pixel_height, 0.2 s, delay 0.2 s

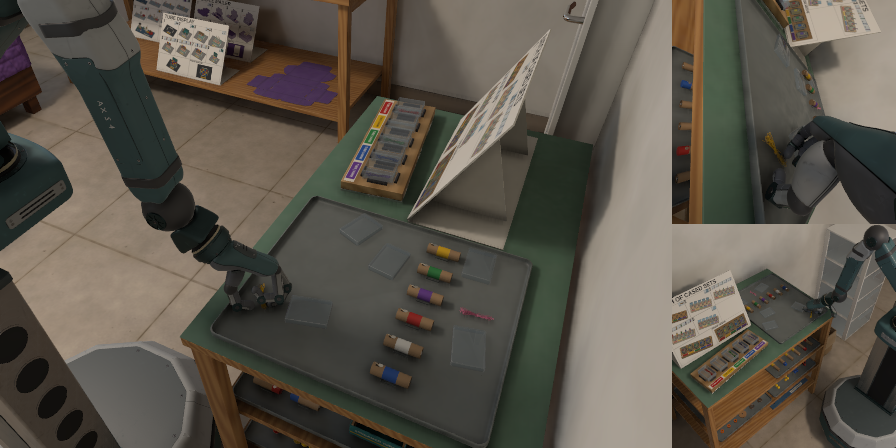R -124 692 534, 7 93 -37, 98 0 18, 9, tips 18 29 106, 18 64 107, 6 43 74. Base. Camera 694, 0 68 73, 100 0 0

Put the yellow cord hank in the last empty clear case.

R259311002504505501501t500500500i500500500m500500500 B500500500
